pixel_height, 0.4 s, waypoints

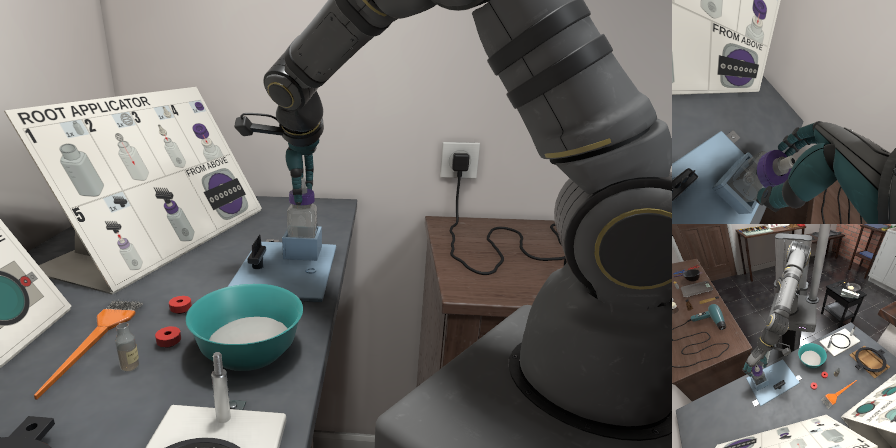R -58 237 772, 1 100 -1, 10 1 100, 51, tips 13 7 105, 20 71 105, 6 71 105. Base. Camera 357, 0 36 93, 100 0 0

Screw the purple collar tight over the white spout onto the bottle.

R301191120500406501501t500499500i500500500m500501500 B500500500
